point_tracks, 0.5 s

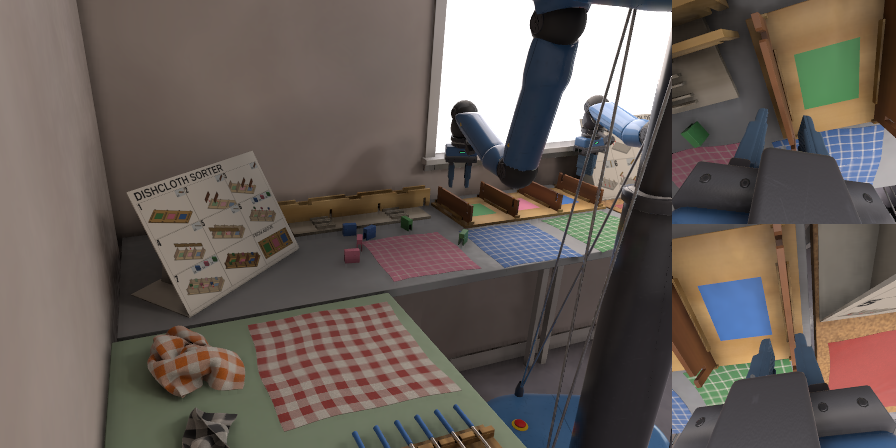R 861 -180 1811, 0 93 38, 93 -14 35, 27. L 391 -131 1673, 1 92 38, 99 3 -10, 39. Base. Camera 629, 0 -93 -38
0: (590.2, 136.7, 1.766)
1: (578.7, 171.7, 1.803)
2: (589.0, 170.2, 1.820)
10: (460.5, 145.1, 1.627)
11: (466.8, 182.2, 1.670)
12: (448.1, 181.8, 1.675)
base: (0.000, 0.000, 0.000)

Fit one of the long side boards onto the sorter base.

0: (590.6, 135.1, 1.750)
1: (574.1, 171.2, 1.778)
2: (593.4, 168.2, 1.813)
10: (429.0, 147.4, 1.597)
11: (436.5, 185.6, 1.636)
12: (416.3, 184.2, 1.649)
